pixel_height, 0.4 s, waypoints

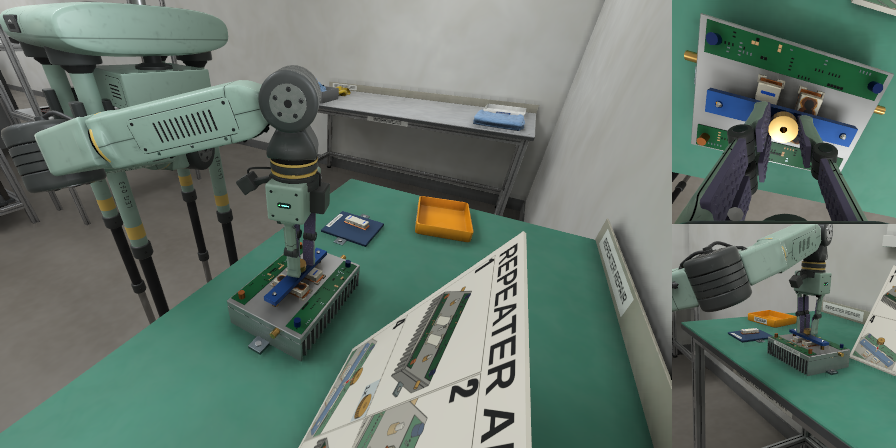R -51 314 398, 0 100 0, -24 0 -97, 24. Base. Camera 410, 2 52 85, 100 -3 0

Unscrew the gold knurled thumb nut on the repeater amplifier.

R297259095500499500510 B500500500
